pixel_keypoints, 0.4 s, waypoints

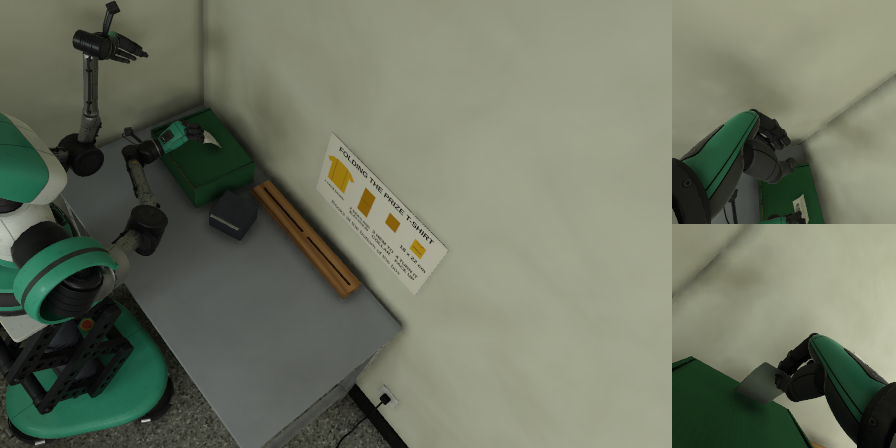R -445 -293 1723, 58 -7 81, 57 -68 -47, 0, tips 15 40 123, 21 51 125, 4 52 124, -12 46 120, -28 49 109. L -556 -490 1524, 55 10 83, 68 53 -51, 20, tips 15 -29 124, 21 -64 125, 4 -65 125, -12 -65 121, -28 -68 110. Base. Camera 1534, 19 -53 -82

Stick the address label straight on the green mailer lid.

R331361503359370504364360501t501511495i499490496m500496498r500500500l500501500 L276222521315252519310245517t500497500i500500500m500501500r500501500l500501500 B500500500
